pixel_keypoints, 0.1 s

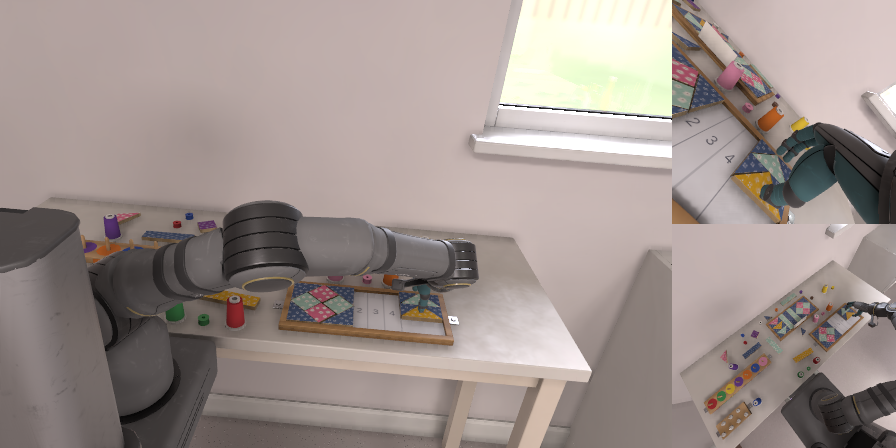R 162 139 886, -5 78 62, 7 -62 78, 40, tips 12 13 104, 20 66 105, 5 66 106. Base. Camera 567, 7 -89 -46

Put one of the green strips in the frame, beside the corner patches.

R584494520575581519573553514t500500500i500500500m500500500 B500500500
